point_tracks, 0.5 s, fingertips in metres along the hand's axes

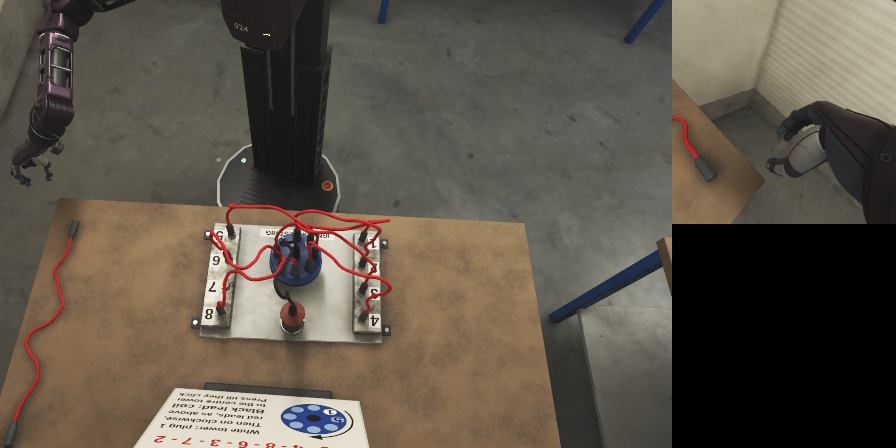R -731 -111 1230, -6 67 74, -95 19 -24, 34, tips 13 16 105, 20 62 105, 5 63 105, -8 33 55, -18 33 50. Base. Camera 2069, 8 -44 -90
0: (16.4, 139.3, 1.141)
1: (48.5, 176.1, 1.237)
2: (24.6, 179.7, 1.224)
3 thumb: (0.013, 0.016, 0.105)
4 index: (0.020, 0.062, 0.105)
5 middle: (0.005, 0.063, 0.105)
6 ring: (-0.008, 0.033, 0.055)
7 little: (-0.018, 0.033, 0.050)
base: (0.000, 0.000, 0.000)

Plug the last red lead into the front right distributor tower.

0: (35.6, 180.0, 1.163)
1: (66.5, 211.9, 1.261)
2: (43.2, 217.8, 1.245)
3 thumb: (0.012, 0.016, 0.104)
7 little: (-0.018, 0.033, 0.049)
